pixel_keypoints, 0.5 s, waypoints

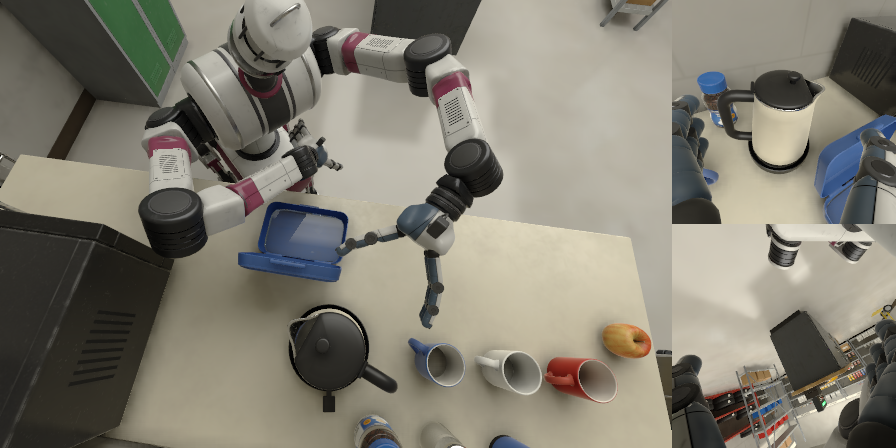R -55 -242 952, 14 -40 90, -75 -64 -17, 126, tips 0 -90 135, 23 89 137, 0 89 137, -23 89 137. L 77 97 495, -61 79 6, -77 -61 19, 126, tips 0 86 139, 23 -85 140, 0 -85 140, -23 -85 140. Camera 1633, 3 -35 -94

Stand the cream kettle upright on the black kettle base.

done
